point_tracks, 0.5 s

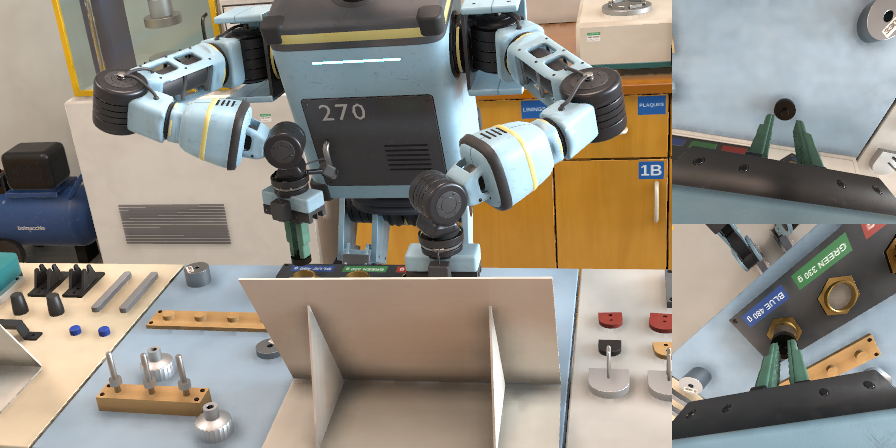R -67 48 1830, 11 90 41, 78 18 -60, 12. L 179 148 1567, 12 91 41, 96 0 -28, 28. Base. Camera 862, -12 -91 -41
0: (290.7, 189.6, 1.781)
1: (292.5, 247.0, 1.840)
2: (305.5, 250.4, 1.821)
10: (441.2, 248.6, 1.519)
11: (462.0, 316.4, 1.560)
12: (432.1, 315.6, 1.574)
base: (0.000, 0.000, 0.000)

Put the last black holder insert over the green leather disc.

0: (291.5, 198.0, 1.786)
1: (295.7, 255.6, 1.842)
2: (303.8, 257.8, 1.830)
10: (442.2, 255.8, 1.525)
11: (462.9, 323.1, 1.567)
12: (433.2, 322.4, 1.580)
